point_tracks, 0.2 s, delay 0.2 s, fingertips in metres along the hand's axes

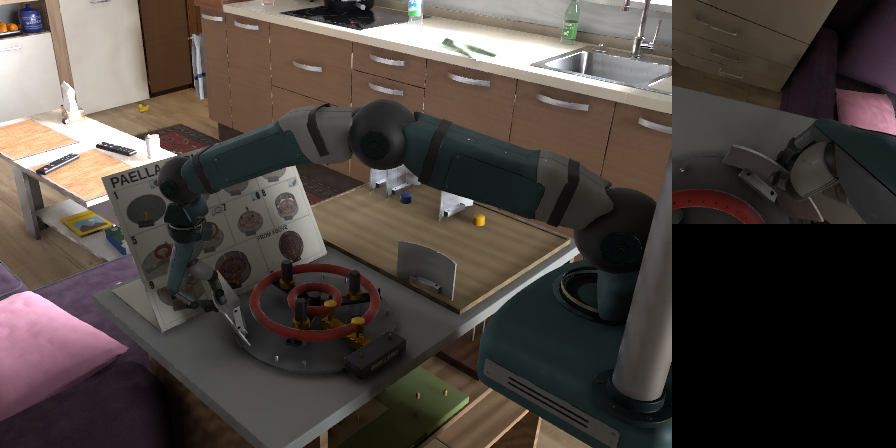R -213 139 1188, 60 64 48, -77 62 12, 0, tips 16 39 123, 21 52 124, 5 53 123. Base. Camera 751, 1 -89 -46
0: (167.1, 259.6, 1.131)
1: (219.6, 297.9, 1.187)
2: (211.2, 304.7, 1.189)
3 thumb: (0.016, 0.039, 0.123)
4 index: (0.021, 0.052, 0.124)
5 middle: (0.005, 0.053, 0.123)
base: (0.000, 0.000, 0.000)

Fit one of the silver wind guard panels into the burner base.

0: (168.8, 261.2, 1.133)
1: (221.2, 299.3, 1.189)
2: (212.8, 306.1, 1.192)
3 thumb: (0.017, 0.049, 0.120)
4 index: (0.021, 0.046, 0.121)
5 middle: (0.005, 0.048, 0.121)
base: (0.000, 0.000, -0.001)
